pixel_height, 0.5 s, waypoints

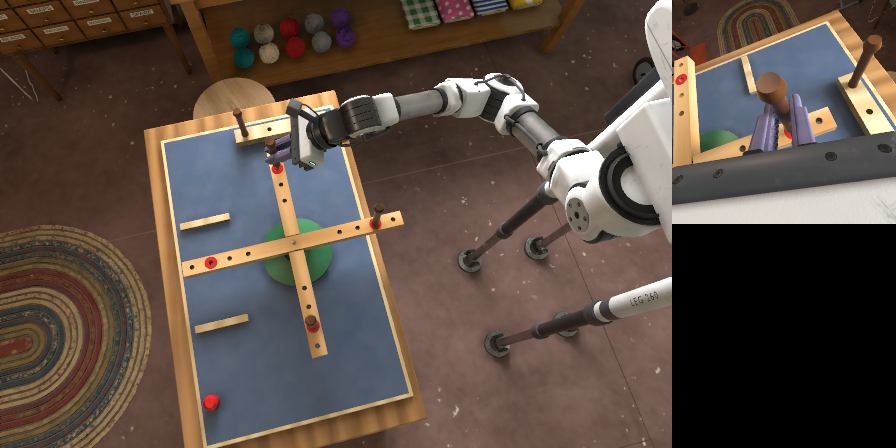R -138 906 463, -81 58 -5, -7 0 100, 14. Base. Camera 1062, 0 95 32, 100 0 0

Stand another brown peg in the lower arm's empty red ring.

R271155144497500499487
